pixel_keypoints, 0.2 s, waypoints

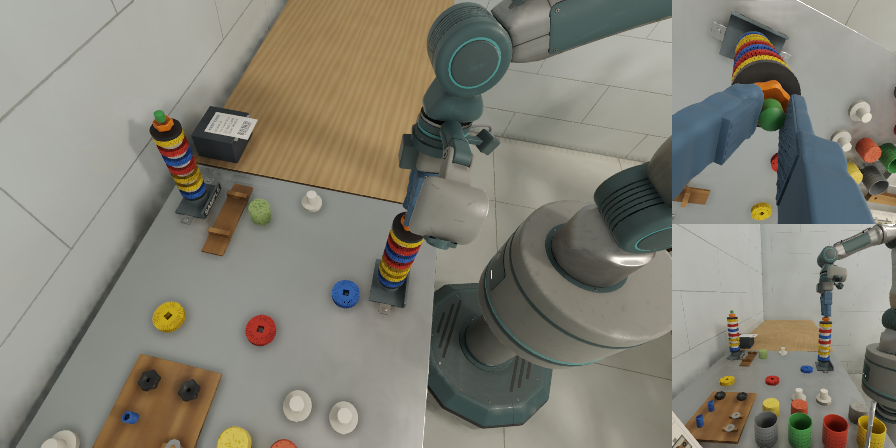R 123 -10 556, -6 70 71, -8 71 -70, 16. Camera 714, 4 -55 -83

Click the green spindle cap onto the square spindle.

R598392500576468517580511482
